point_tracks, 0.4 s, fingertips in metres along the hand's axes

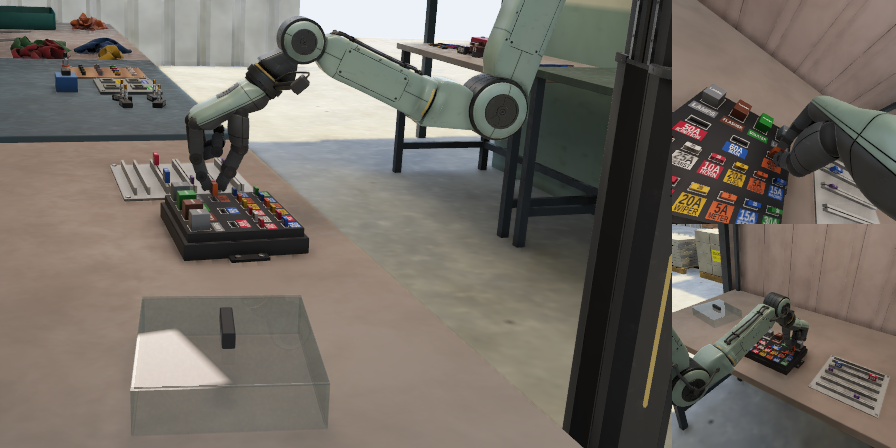R -196 -71 1379, -11 95 28, -97 -4 -22, 0, tips 19 44 148, 22 66 150, 8 54 76, -14 51 67. Base. Camera 1269, 6 -95 -29
0: (217.6, 104.2, 1.345)
1: (218.6, 179.1, 1.381)
2: (206.0, 178.4, 1.376)
3 thumb: (0.019, 0.044, 0.148)
4 index: (0.022, 0.066, 0.150)
5 middle: (0.008, 0.054, 0.076)
6 ring: (-0.014, 0.051, 0.067)
base: (0.000, 0.000, 0.000)

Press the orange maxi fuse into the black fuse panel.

0: (218.1, 108.5, 1.347)
1: (219.4, 183.2, 1.383)
2: (206.7, 182.5, 1.378)
3 thumb: (0.021, 0.058, 0.144)
4 index: (0.024, 0.053, 0.144)
6 ring: (-0.013, 0.051, 0.067)
